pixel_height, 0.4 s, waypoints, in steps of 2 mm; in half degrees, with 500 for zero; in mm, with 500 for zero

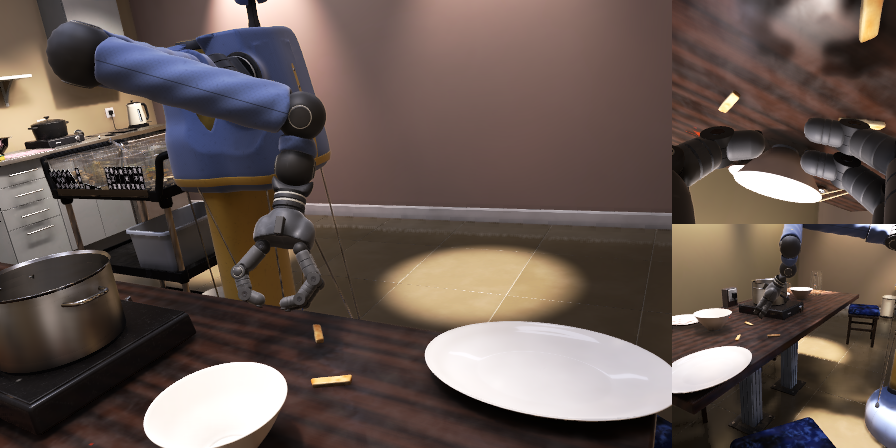R -166 396 866, -24 82 -52, 97 18 -18, 30, tips 0 -27 158, 15 26 160, -15 26 160. Camera 1251, -4 29 96, 99 14 0

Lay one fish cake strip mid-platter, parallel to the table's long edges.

R233337414492552478499t500500500i500501500m500500500
